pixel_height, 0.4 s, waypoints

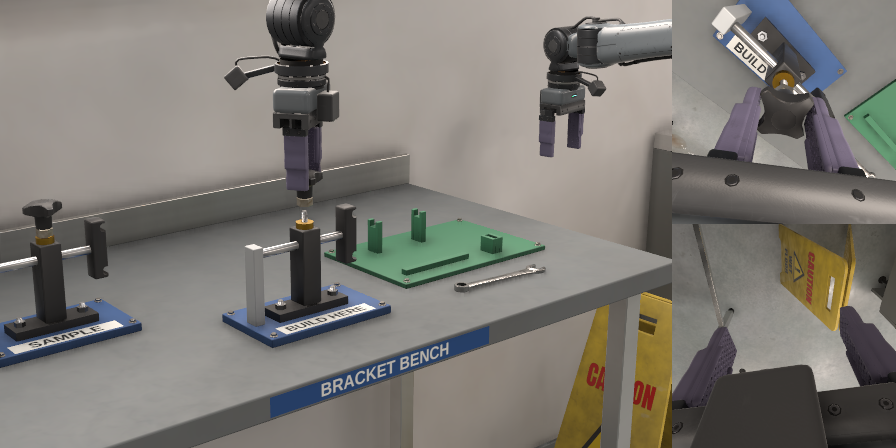R 456 500 2246, 0 100 0, 68 0 74, 94. L -46 359 1440, 0 100 0, 30 0 95, 40. Base. Camera 557, 0 28 96, 100 1 0

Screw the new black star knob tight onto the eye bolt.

R560145057 L303183188499500500490 B500500500
